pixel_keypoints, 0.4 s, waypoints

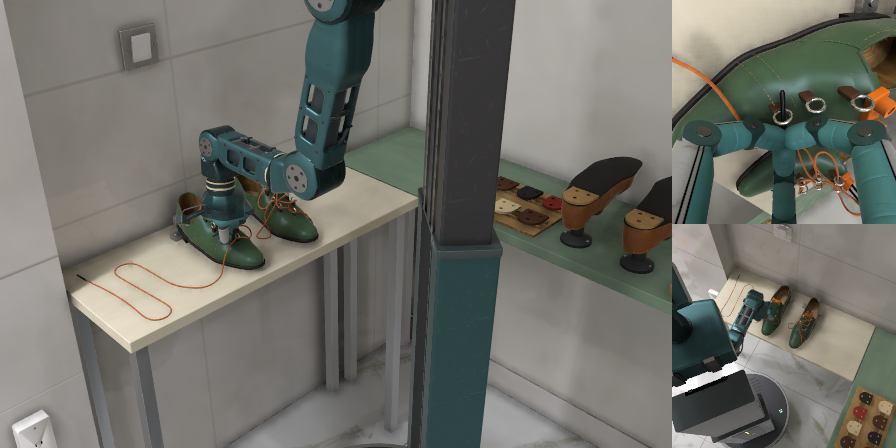R -235 9 1741, -1 46 89, 2 -89 46, 0, tips 0 -7 138, 7 4 138, -7 4 137. Base. Camera 934, -1 -87 -49

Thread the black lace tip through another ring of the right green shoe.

R388464500393513499395495501t500492499i505503499m494503500 B500500500
